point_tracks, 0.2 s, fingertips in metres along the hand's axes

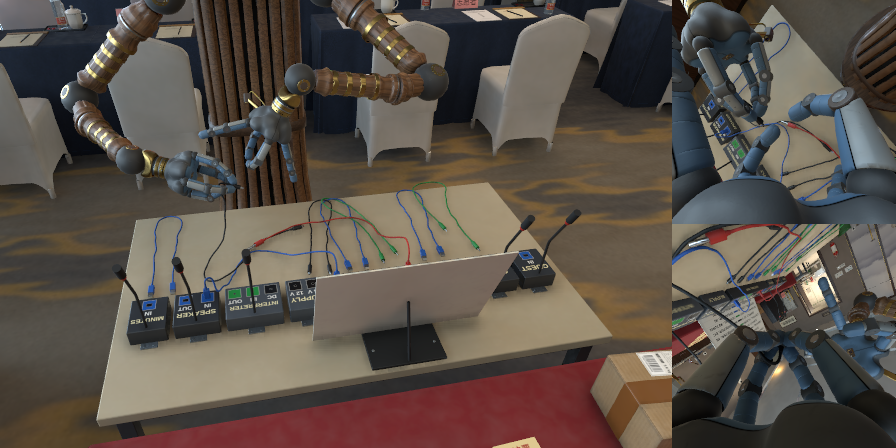R -295 -111 1435, 97 24 3, 23 -88 -42, 4, tips 0 -10 177, 6 1 177, -7 14 178, -16 -7 178. L -252 -177 1466, -56 73 40, -20 -58 79, 24, tips 0 22 163, 146 0 158, 0 -22 163, -146 0 158. Base. Camera 965, 0 -80 -60
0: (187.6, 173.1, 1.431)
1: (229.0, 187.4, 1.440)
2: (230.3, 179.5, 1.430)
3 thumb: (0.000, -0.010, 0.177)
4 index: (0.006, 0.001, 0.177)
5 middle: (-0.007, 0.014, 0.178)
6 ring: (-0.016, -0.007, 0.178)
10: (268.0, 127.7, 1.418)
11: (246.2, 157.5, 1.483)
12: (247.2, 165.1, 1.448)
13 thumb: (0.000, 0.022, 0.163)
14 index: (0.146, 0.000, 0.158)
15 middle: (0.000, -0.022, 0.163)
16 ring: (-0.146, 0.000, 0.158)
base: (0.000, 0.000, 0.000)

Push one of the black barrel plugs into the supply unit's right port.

0: (188.3, 172.9, 1.429)
1: (229.8, 186.9, 1.438)
2: (230.9, 180.4, 1.430)
3 thumb: (0.001, 0.006, 0.166)
4 index: (-0.018, -0.006, 0.159)
5 middle: (-0.003, -0.016, 0.157)
6 ring: (0.014, 0.009, 0.157)
10: (269.4, 127.9, 1.418)
11: (247.6, 157.7, 1.483)
12: (248.5, 165.3, 1.448)
16 ring: (-0.145, 0.000, 0.158)
